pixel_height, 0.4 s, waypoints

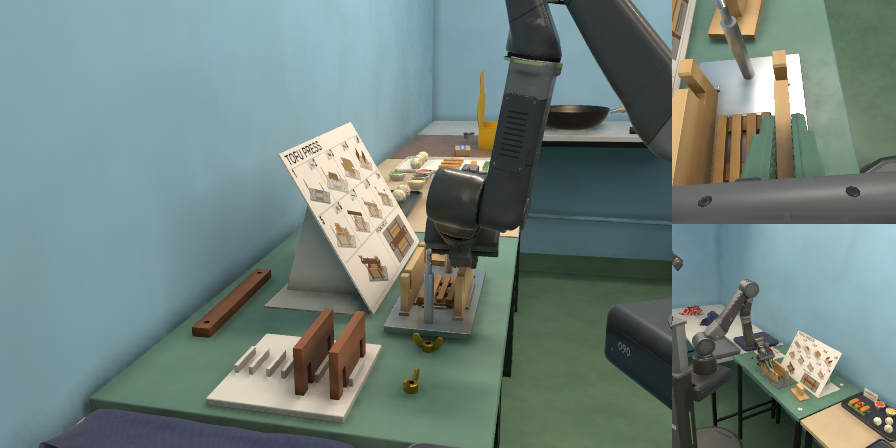R 209 365 1088, 21 66 72, 96 0 -28, 11. Base. Camera 438, -1 26 97, 100 3 0

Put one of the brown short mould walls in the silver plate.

R465260072500500500513
